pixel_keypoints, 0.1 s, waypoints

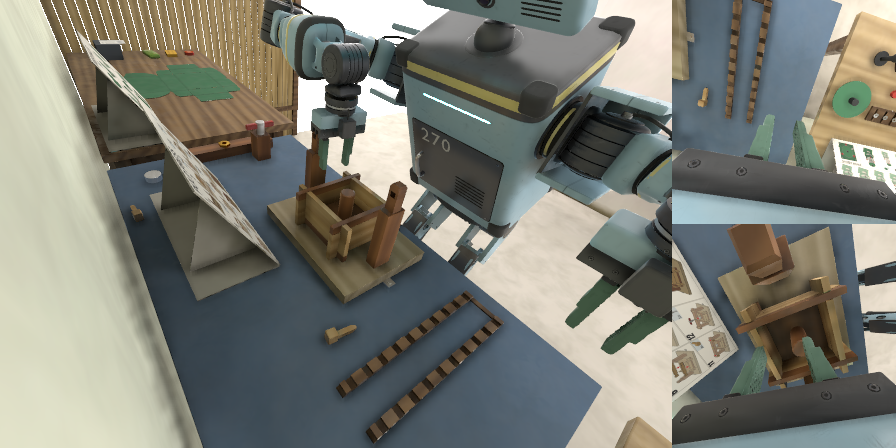R -4 -146 718, -10 76 64, 87 -24 43, 48. L 282 113 333, -10 76 64, 61 56 -56, 26. Base. Camera 567, 11 -75 -65

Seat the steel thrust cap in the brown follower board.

R491312498473391508501391489 L848539499781678502735631502 B500500500
